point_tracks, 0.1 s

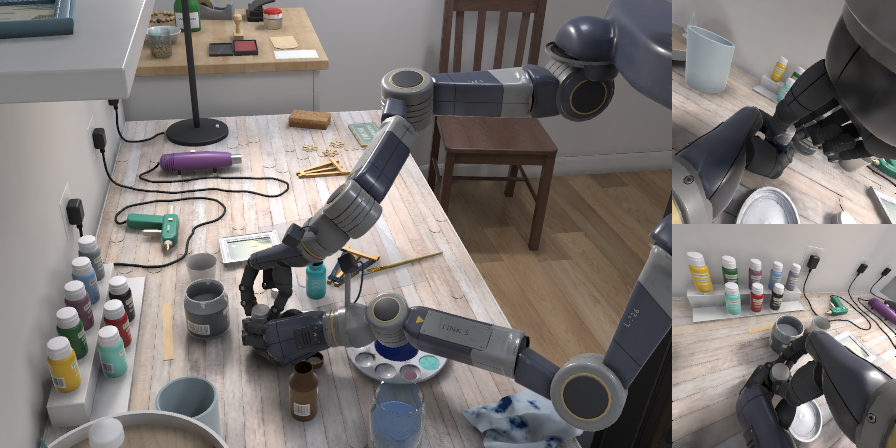R -120 141 1086, -21 95 25, -83 -31 47, 23, tips 14 27 124, 23 64 126, 6 64 124, -10 42 56, -22 42 51. L -137 168 1121, -67 1 74, 71 -28 64, 0, tips 18 -40 121, 23 -55 123, 6 -53 123, -10 -45 58, -21 -40 53. Camera 768, 2 -85 -53
0: (274.7, 240.2, 1.056)
1: (271.1, 314.7, 1.075)
2: (250.7, 305.0, 1.096)
3: (0.014, 0.027, 0.124)
4: (0.023, 0.064, 0.126)
5: (0.006, 0.064, 0.124)
6: (-0.010, 0.042, 0.056)
7: (-0.022, 0.042, 0.051)
10: (298.3, 331.6, 1.031)
11: (257.9, 321.2, 1.127)
12: (248.4, 325.7, 1.114)
13: (0.018, -0.040, 0.121)
14: (0.023, -0.055, 0.123)
15: (0.006, -0.053, 0.123)
16: (-0.010, -0.045, 0.058)
17: (-0.021, -0.040, 0.053)

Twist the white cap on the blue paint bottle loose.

0: (271.3, 238.7, 1.060)
1: (268.0, 311.7, 1.083)
2: (253.2, 306.7, 1.093)
3: (0.021, 0.067, 0.106)
4: (0.020, 0.043, 0.117)
5: (0.006, 0.048, 0.117)
6: (-0.011, 0.043, 0.056)
7: (-0.021, 0.041, 0.051)
10: (298.6, 332.1, 1.030)
11: (257.9, 321.5, 1.125)
12: (248.4, 326.0, 1.112)
13: (0.022, -0.079, 0.095)
14: (0.019, -0.033, 0.113)
15: (0.005, -0.034, 0.110)
16: (-0.011, -0.044, 0.057)
17: (-0.021, -0.041, 0.052)
